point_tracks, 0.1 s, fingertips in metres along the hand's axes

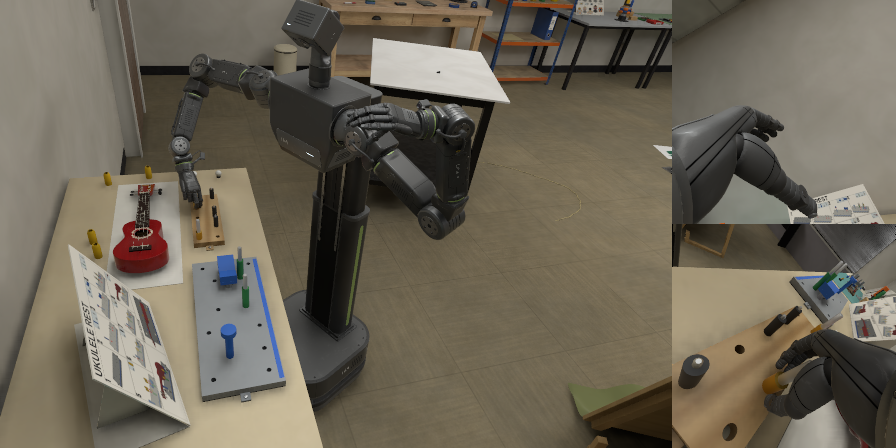R -505 -77 1708, -9 81 58, 51 54 -67, 32, tips 12 17 104, 20 61 105, 5 62 105, -9 34 56, -18 33 50. L 53 -198 988, -89 35 29, 42 37 83, 81, tips 13 10 103, 18 -89 104, 3 -90 105, -11 -90 102, -24 -88 86. Base. Camera 1844, 9 -81 -58
0: (191.8, 172.5, 1.638)
1: (192.5, 197.8, 1.726)
2: (197.1, 205.2, 1.691)
3 thumb: (0.012, 0.017, 0.104)
4 index: (0.020, 0.061, 0.105)
5 middle: (0.005, 0.062, 0.105)
6 ring: (-0.009, 0.034, 0.056)
7 little: (-0.018, 0.033, 0.050)
10: (414.7, 103.8, 0.954)
11: (369.2, 140.6, 1.030)
12: (351.2, 114.5, 0.947)
13 thumb: (0.013, 0.010, 0.103)
14 index: (0.018, -0.089, 0.104)
15 middle: (0.003, -0.090, 0.105)
16 ring: (-0.011, -0.090, 0.102)
17 little: (-0.024, -0.088, 0.086)
base: (0.000, 0.000, 0.000)

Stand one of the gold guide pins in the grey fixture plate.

0: (192.0, 172.6, 1.639)
1: (192.8, 198.1, 1.726)
2: (197.1, 205.1, 1.693)
3 thumb: (0.012, 0.019, 0.104)
4 index: (0.020, 0.058, 0.105)
5 middle: (0.005, 0.059, 0.105)
6 ring: (-0.009, 0.033, 0.056)
10: (414.8, 103.8, 0.954)
11: (369.3, 140.5, 1.030)
12: (351.3, 114.5, 0.947)
